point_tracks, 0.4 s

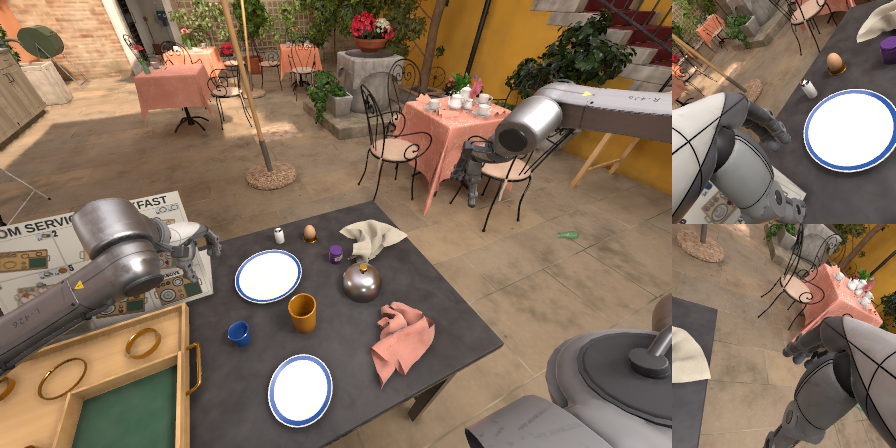R 334 -94 683, -1 75 66, 9 -66 74, 104, tips 9 -10 133, 25 112 135, 7 113 135, -11 113 131. L -306 93 599, -1 75 66, -11 65 -75, 65, tips 12 -10 134, 26 -91 136, 7 -92 136, -11 -44 71. Base. Head -20 41. Camera 1466, 0 -75 -66
0: (478.0, 144.5, 0.603)
1: (468.0, 201.6, 0.637)
2: (455.0, 175.3, 0.729)
3: (0.009, -0.010, 0.133)
4: (0.025, 0.112, 0.135)
5: (0.007, 0.113, 0.135)
6: (-0.011, 0.113, 0.131)
10: (184.1, 224.2, 0.520)
11: (193.9, 277.8, 0.567)
12: (212.0, 249.7, 0.631)
13: (0.012, -0.010, 0.134)
14: (0.026, -0.091, 0.136)
15: (0.007, -0.092, 0.136)
16: (-0.011, -0.044, 0.071)
base: (0.000, 0.000, 0.000)
head: (-0.349, 0.720)

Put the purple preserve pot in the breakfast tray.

10: (233.7, 211.4, 0.554)
11: (237.5, 262.6, 0.602)
12: (254.0, 237.6, 0.664)
14: (0.025, -0.091, 0.136)
head: (-0.347, 0.720)
